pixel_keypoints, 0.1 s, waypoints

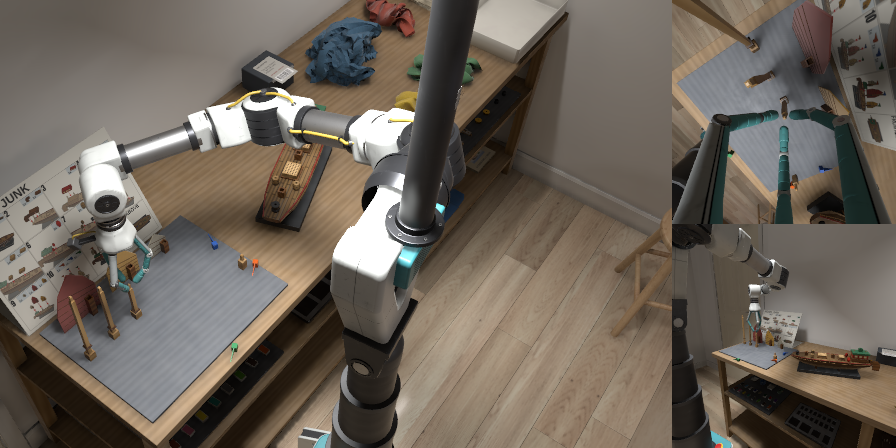R -458 126 1683, -4 65 76, 9 -75 65, 20, tips 0 -16 199, 14 8 199, -15 8 200. Base. Camera 1524, 5 -65 -76

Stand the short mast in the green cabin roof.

R286551519292612517298587519t500500500i500500500m500500500 B500500500
